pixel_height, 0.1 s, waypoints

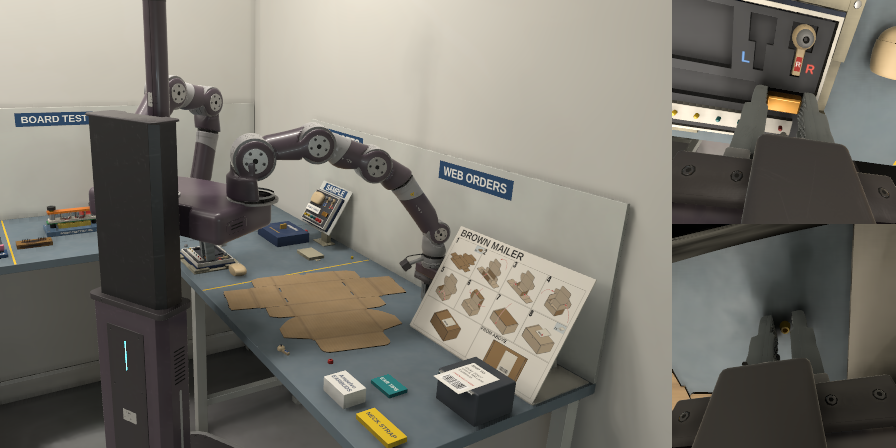R 297 727 1608, 0 100 -1, 52 0 -85, 17. L -388 700 1877, 10 99 6, 53 0 -85, 31. Base. Camera 742, 1 29 96, 100 -4 0

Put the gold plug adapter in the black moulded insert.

R428304015501500500500 L208254039494500511493 B501500500
